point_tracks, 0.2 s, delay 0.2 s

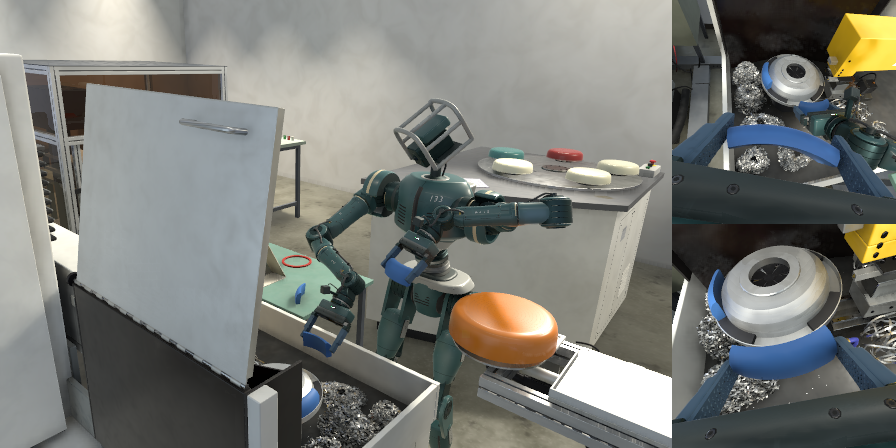R -52 350 1527, -51 79 -34, -76 -23 61, 107. L 174 134 1455, -67 73 -15, -50 -29 82, 107. Base. Camera 1747, 3 -95 -32
0: (337.9, 306.2, 1.568)
1: (333.7, 348.2, 1.488)
2: (302.2, 332.5, 1.565)
10: (423.3, 239.2, 1.474)
11: (383.3, 262.1, 1.507)
12: (409.9, 278.3, 1.403)
base: (0.000, 0.000, 0.000)

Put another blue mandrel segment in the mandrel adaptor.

0: (326.5, 319.2, 1.529)
1: (320.1, 362.0, 1.450)
2: (291.3, 347.2, 1.523)
10: (423.3, 239.2, 1.473)
11: (384.4, 262.7, 1.503)
12: (408.9, 277.7, 1.407)
